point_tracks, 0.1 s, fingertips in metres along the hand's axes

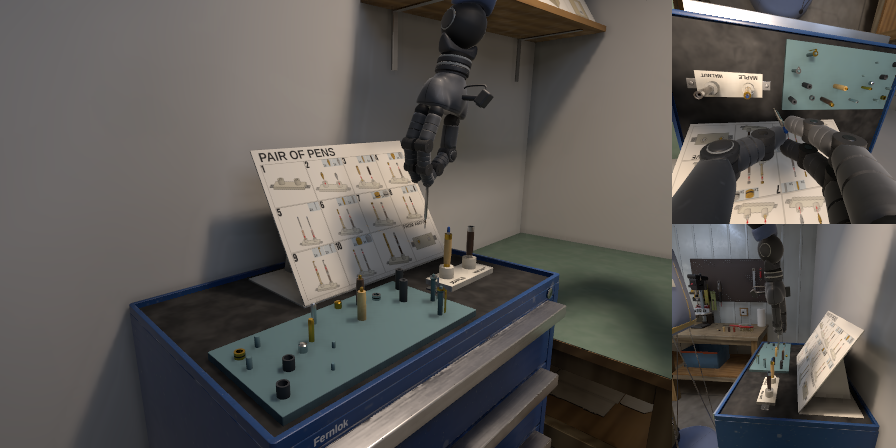R 165 -91 776, -22 97 14, -73 -7 -68, 0, tips 0 -9 176, 15 10 178, -15 6 176. Base. Camera 312, -2 -97 -23
0: (441.8, 107.2, 0.759)
1: (428.2, 173.8, 0.783)
2: (421.9, 172.2, 0.769)
3 thumb: (0.000, -0.009, 0.176)
4 index: (0.015, 0.010, 0.178)
5 middle: (-0.015, 0.006, 0.176)
base: (0.000, 0.000, 0.000)

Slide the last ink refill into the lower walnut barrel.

0: (461.3, 98.4, 0.785)
1: (448.2, 163.3, 0.808)
2: (442.4, 161.6, 0.794)
3 thumb: (0.000, -0.004, 0.174)
4 index: (0.015, 0.002, 0.175)
5 middle: (-0.015, 0.005, 0.176)
